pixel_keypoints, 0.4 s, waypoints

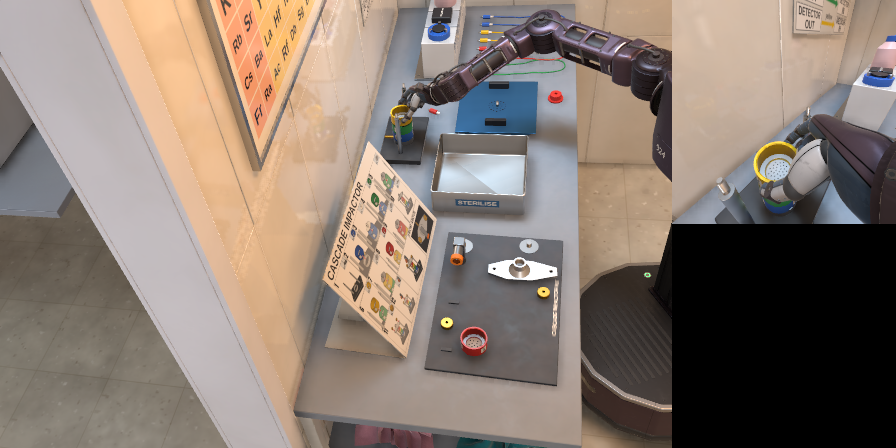R 185 -311 2003, -53 64 55, -14 -71 69, 35, tips 13 7 105, 13 71 106, 5 37 53, -9 36 47, -18 35 43. Base. Camera 2142, -15 -67 -73

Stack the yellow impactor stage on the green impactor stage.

R591286502567341505564327499t502519498i502481498m500500501r500499500l500500500
